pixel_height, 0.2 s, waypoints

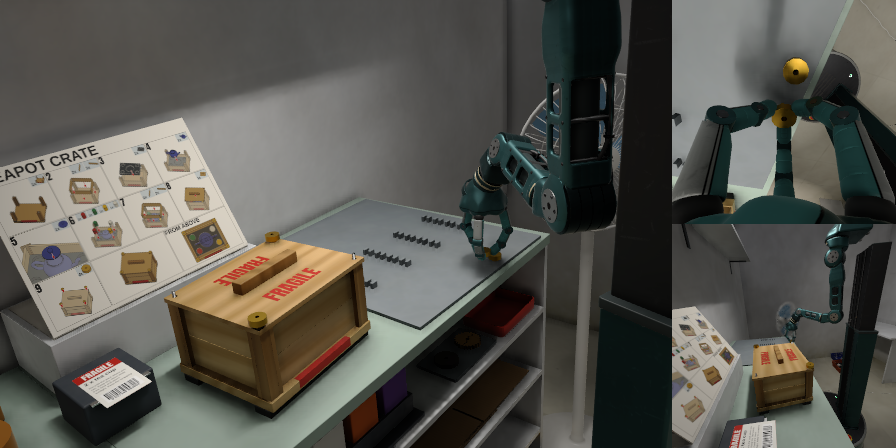R 258 568 1185, 0 100 1, 56 1 -83, 21, tips 0 -18 151, 16 9 151, -17 10 152. Base. Camera 619, -4 37 93, 99 11 0

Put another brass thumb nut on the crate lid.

R483243064499500500485t500523487i472483479m531482477 B500500500
